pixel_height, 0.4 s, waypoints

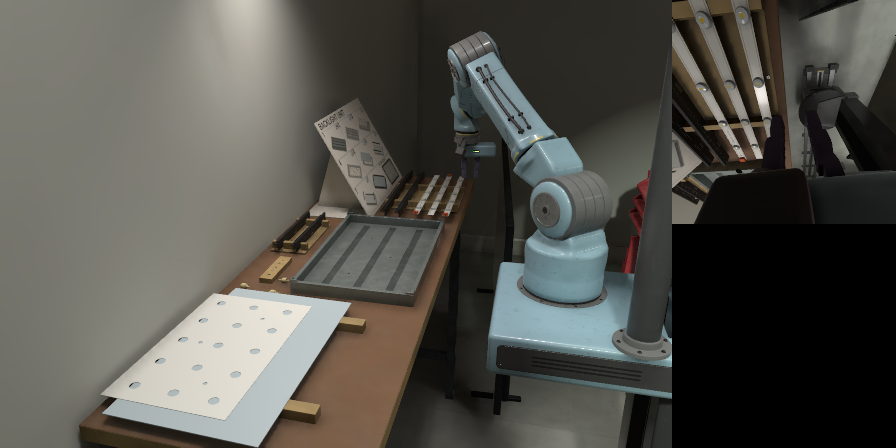R 354 487 1674, 1 100 0, 98 -1 -17, 22. Base. Camera 583, -1 35 94, 100 3 0

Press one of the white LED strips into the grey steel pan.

R462177079500517500500 B500500500
